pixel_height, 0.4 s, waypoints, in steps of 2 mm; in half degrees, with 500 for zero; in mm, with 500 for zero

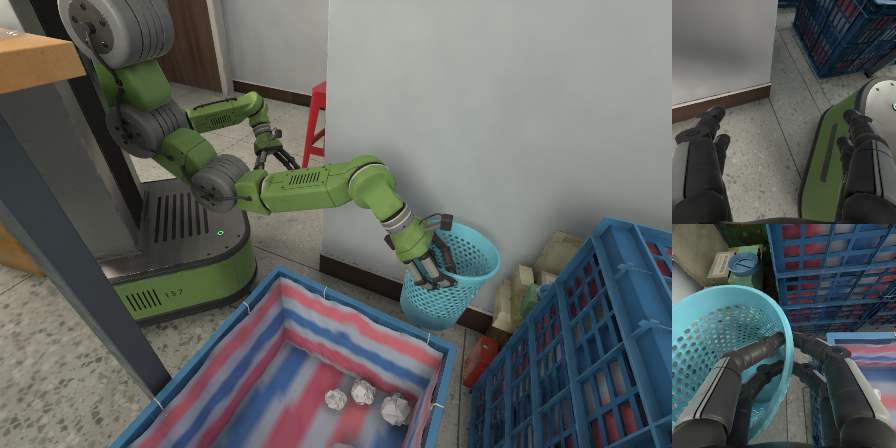R 239 465 402, 66 70 -26, -42 6 -90, 0, tips 18 -4 146, 18 8 146, -18 7 146, -18 -5 145. L -162 553 895, 37 72 -59, -73 -16 -67, 126, tips 18 74 147, 18 -74 147, -18 -74 147, -18 74 147. Camera 856, 3 64 77, 100 -5 0

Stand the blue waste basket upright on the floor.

R436318119502495501500t501528482i500458465m500459467r500537472 L278177152500500500500
